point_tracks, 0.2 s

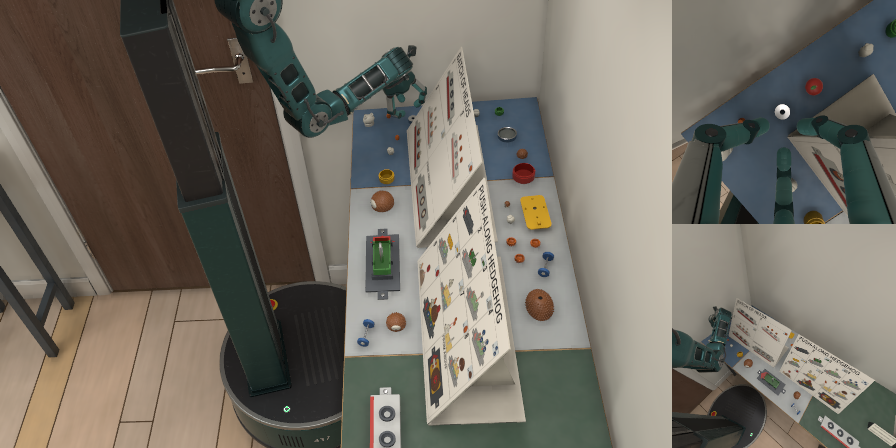R 191 -322 2091, 33 49 81, 42 69 -59, 38, tips 0 -28 151, 23 13 150, -23 13 150. Base. Camera 1417, -12 -67 -73
0: (393.9, 75.4, 1.994)
1: (400.7, 97.6, 2.108)
2: (410.8, 110.3, 2.074)
3: (0.000, -0.028, 0.151)
4: (0.023, 0.013, 0.150)
5: (-0.023, 0.013, 0.150)
base: (0.000, 0.000, 0.000)

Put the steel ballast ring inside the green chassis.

0: (401.7, 74.4, 2.006)
1: (404.1, 99.9, 2.119)
2: (415.9, 112.4, 2.081)
3: (0.000, -0.028, 0.152)
4: (0.023, 0.013, 0.151)
5: (-0.023, 0.013, 0.151)
